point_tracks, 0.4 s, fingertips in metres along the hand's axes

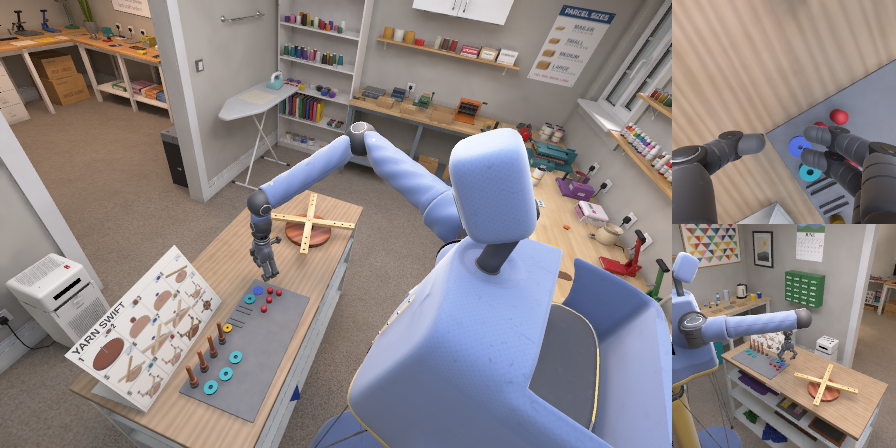R -304 197 1280, -12 75 65, 61 57 -54, 41, tips 0 -33 159, 15 31 160, -15 31 160. Base. Camera 1093, 13 -75 -65
0: (261.4, 250.2, 1.202)
1: (258.8, 265.2, 1.297)
2: (265.9, 274.9, 1.263)
3 thumb: (0.000, -0.033, 0.159)
4 index: (0.015, 0.031, 0.160)
5 middle: (-0.015, 0.031, 0.160)
base: (0.000, 0.000, 0.000)

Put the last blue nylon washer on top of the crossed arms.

0: (256.0, 259.5, 1.180)
1: (253.2, 274.4, 1.274)
2: (261.1, 284.1, 1.242)
3 thumb: (0.000, -0.033, 0.158)
